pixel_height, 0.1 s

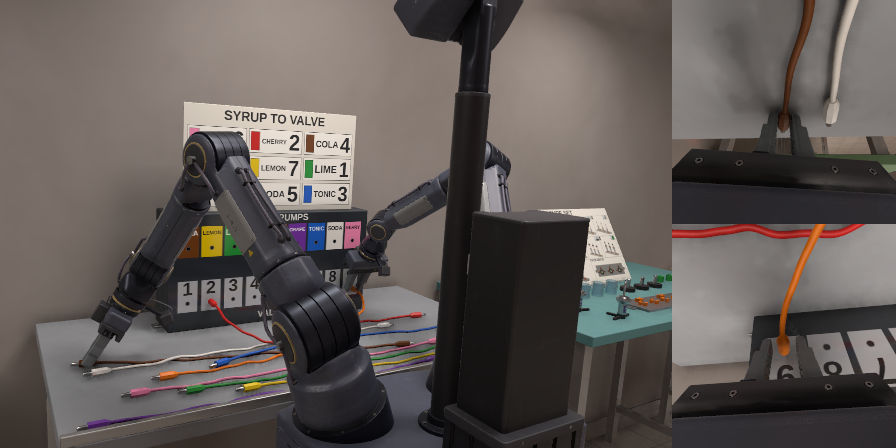R 70 396 1546, -28 85 46, -86 0 -51, 29. L -474 459 1091, -50 85 -16, 31 0 -95, 15. Base. Camera 475, 1 14 99, 100 -5 0

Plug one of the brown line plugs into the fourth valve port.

R353285079500500500500 L089358017500500500485 B500500500
